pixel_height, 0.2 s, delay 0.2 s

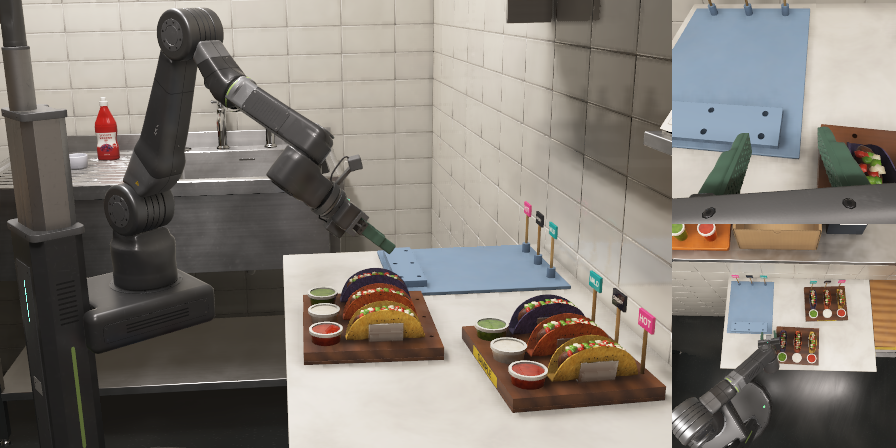R 79 450 1481, 74 65 18, 24 0 -97, 58. Base. Camera 561, -1 27 96, 100 2 0

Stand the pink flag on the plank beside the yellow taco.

R420230111500506498497 B500500500
